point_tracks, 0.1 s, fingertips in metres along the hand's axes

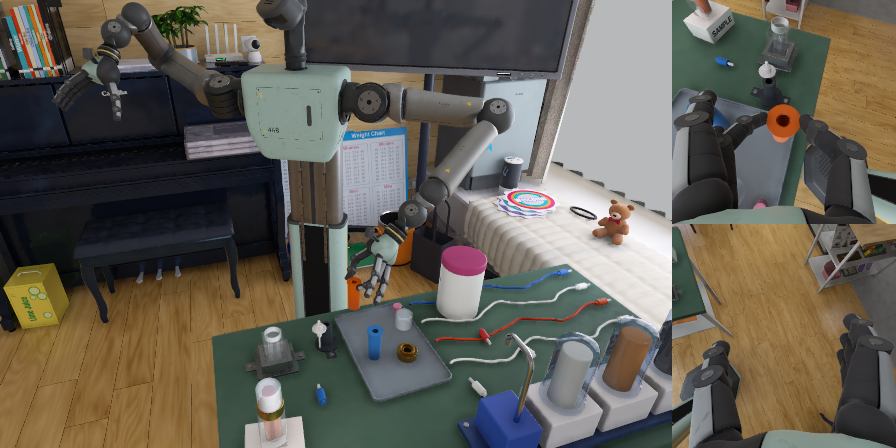R -667 -313 1187, -20 96 -21, -97 -22 -8, 126, tips 0 -75 145, 23 74 147, 0 74 147, -23 74 147. L 52 149 1161, -65 76 -3, -51 -41 75, 33, tips 0 26 145, 23 -81 144, 0 -25 146, -23 -81 144. Base. Camera 838, -1 -87 -48
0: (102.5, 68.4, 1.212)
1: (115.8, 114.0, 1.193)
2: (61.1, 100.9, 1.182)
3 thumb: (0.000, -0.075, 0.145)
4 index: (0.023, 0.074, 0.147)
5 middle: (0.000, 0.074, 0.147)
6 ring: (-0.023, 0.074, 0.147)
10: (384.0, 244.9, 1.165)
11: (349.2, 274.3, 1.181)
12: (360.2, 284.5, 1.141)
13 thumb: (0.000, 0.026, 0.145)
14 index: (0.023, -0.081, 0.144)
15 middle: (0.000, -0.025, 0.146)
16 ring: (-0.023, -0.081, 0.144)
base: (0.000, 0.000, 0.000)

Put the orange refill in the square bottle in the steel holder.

0: (102.4, 68.4, 1.212)
1: (115.7, 114.1, 1.193)
2: (61.0, 101.0, 1.181)
10: (373.9, 239.8, 1.129)
11: (339.0, 270.5, 1.143)
12: (346.3, 278.2, 1.114)
13 thumb: (0.000, 0.015, 0.142)
15 middle: (0.000, -0.009, 0.141)
